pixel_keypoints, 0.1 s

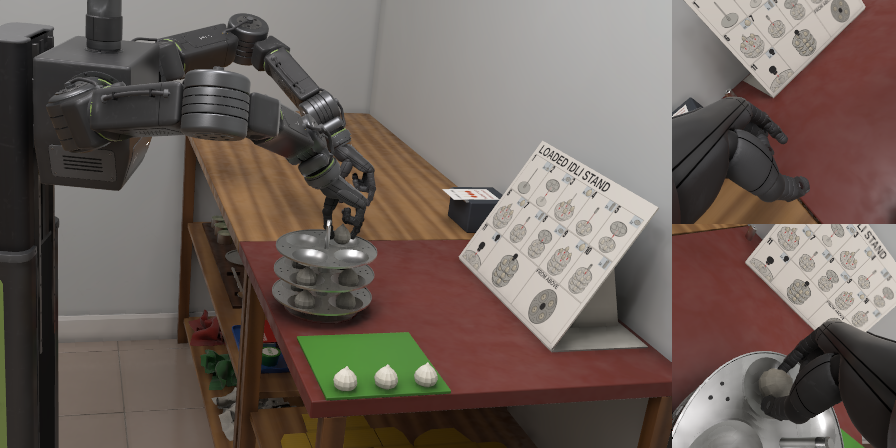R 14 17 1668, -9 94 33, 96 0 28, 17, tips 13 17 104, 13 56 105, 6 37 56, -8 35 49, -18 34 45. L 40 -52 1946, -12 99 10, -99 -12 6, 27, tips 13 -12 104, 13 -66 105, 5 -36 63, -8 -34 56, -18 -33 50. Base. Camera 703, 9 -94 -33

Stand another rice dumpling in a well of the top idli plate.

R513422501501517502512516500t500504500i500497500m500500501r500499501l500500500 L525378500506460500531464500t500501500m500499500r500500499l500500500 B500500500
